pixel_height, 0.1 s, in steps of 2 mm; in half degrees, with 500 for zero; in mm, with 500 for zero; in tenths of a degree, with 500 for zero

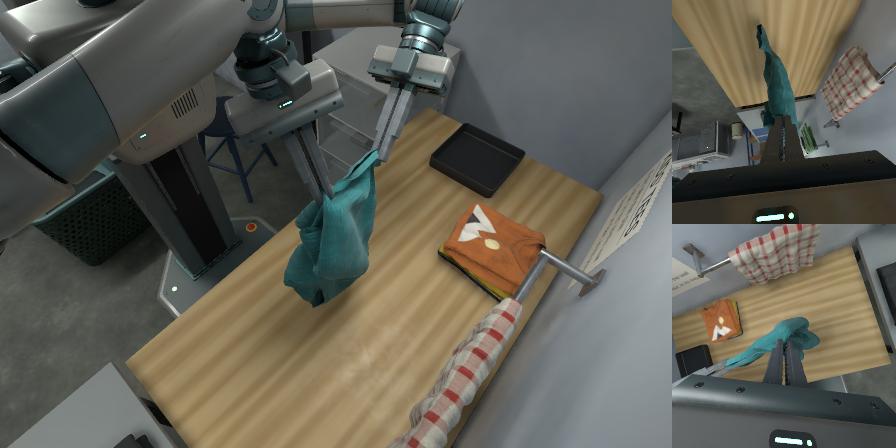R -22 405 343, 28 95 -15, -90 21 -38, 5. L 74 439 456, -34 66 -67, 83 -12 -54, 4. Base. Camera 1608, 0 82 57, 100 0 0

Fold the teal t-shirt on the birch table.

R320193599500498500495 L382143594503498494502 B500500500
